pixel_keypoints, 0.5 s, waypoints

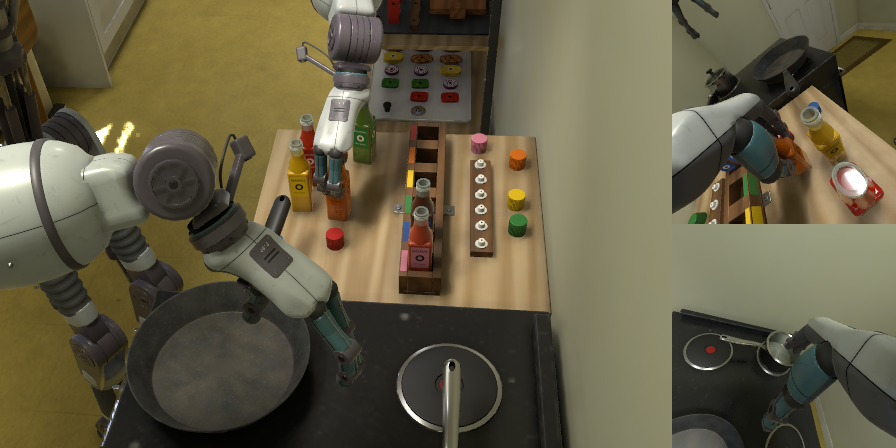R -42 133 944, 6 70 71, 83 36 -42, 119, tips 21 -14 152, 30 130 154, 6 130 155. L 0 -85 1477, 6 70 71, 21 -70 68, 34, tips 21 -29 153, 34 -84 154, 9 -85 154. Base. Camera 1084, -5 -70 -71

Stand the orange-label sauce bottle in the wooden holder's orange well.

R454566501i500500500m500500500 L499323483505393481501414487t502479495i499510498m499510497 B500500500
